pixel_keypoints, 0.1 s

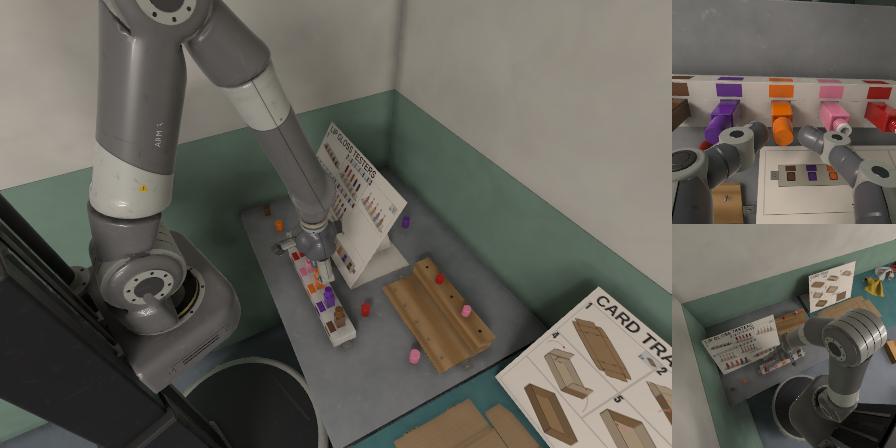R -46 114 900, 1 66 75, -41 -68 60, 26, tips 0 -26 176, 30 125 157, 0 23 178, -30 122 159. Base. Camera 831, -3 -70 -72

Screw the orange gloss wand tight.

R480522502486573506477558498t500504500i500500500m500496500r500502498 B500500500
